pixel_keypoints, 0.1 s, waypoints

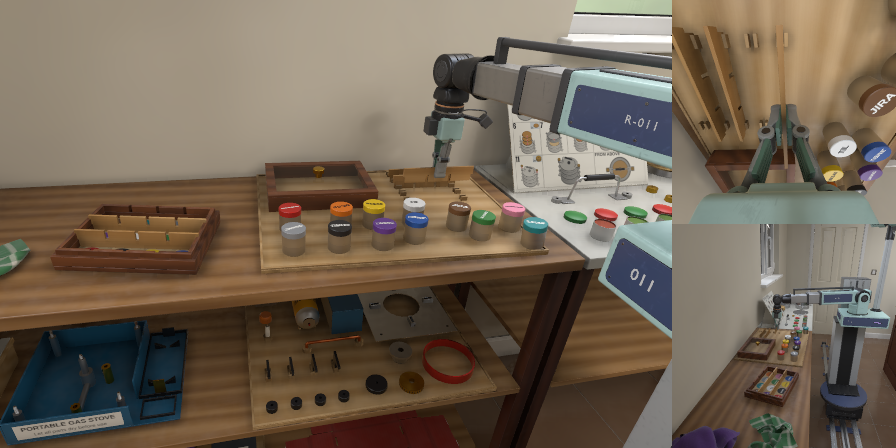R 244 -127 1068, -4 88 48, 19 48 -86, 4. Base. Camera 487, 4 -87 -49

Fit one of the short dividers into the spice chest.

R583323465574399464578403470
